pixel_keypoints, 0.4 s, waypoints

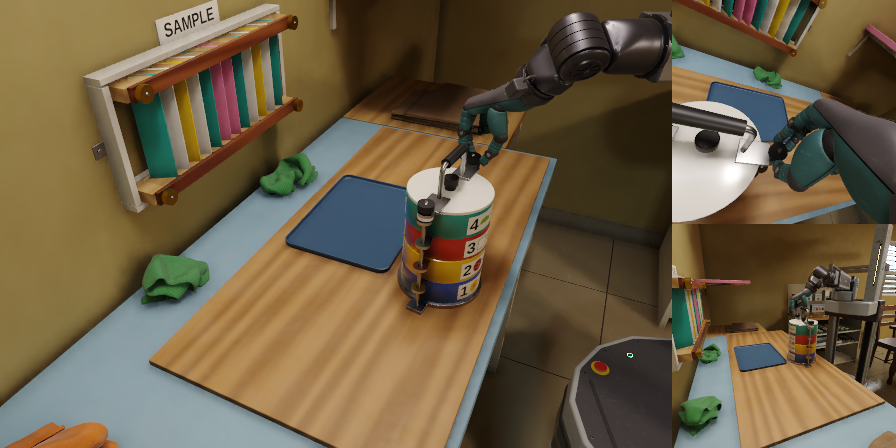R 232 -116 869, -9 85 52, -54 -48 69, 18, tips 10 31 121, 25 65 123, 6 63 121, -8 28 65, -17 31 57. Base. Camera 640, -2 -81 -58

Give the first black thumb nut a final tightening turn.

R649287506649399504623392494t501496500i500503500m500504500r500500499l501500501 B500500500
